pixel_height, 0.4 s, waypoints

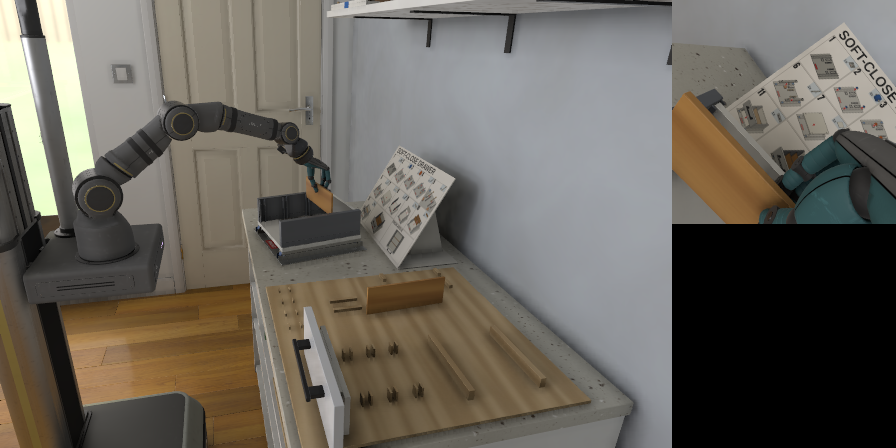R -46 457 1439, 3 100 0, 90 -3 43, 1, tips 12 32 104, 17 45 105, 4 46 106. Base. Camera 627, 1 37 93, 100 -2 0

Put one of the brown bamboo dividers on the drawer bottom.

R318192154500500500499t501514495i500490496m500495497 B499501500
